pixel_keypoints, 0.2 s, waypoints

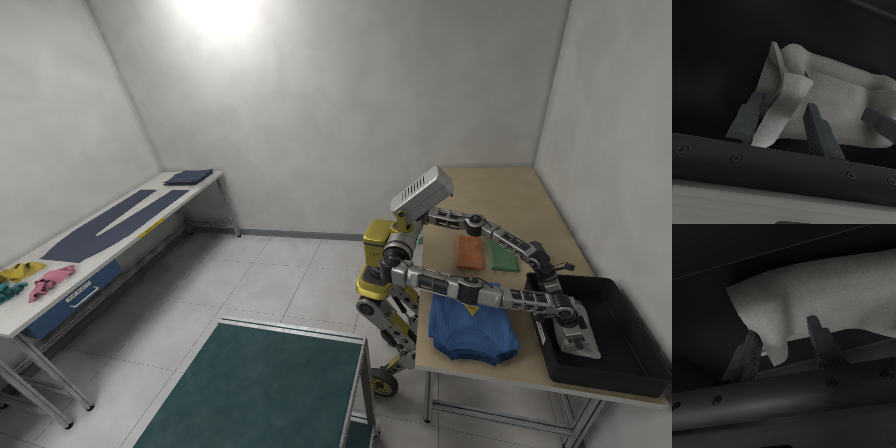R 870 416 1136, 57 69 44, 20 -63 75, 50. L 910 318 1258, 53 85 9, -41 34 -85, 46. Base. Camera 1913, -13 -83 -54

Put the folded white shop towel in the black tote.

R729643495743690486733653506 L710578500727626489722606512 B500500500
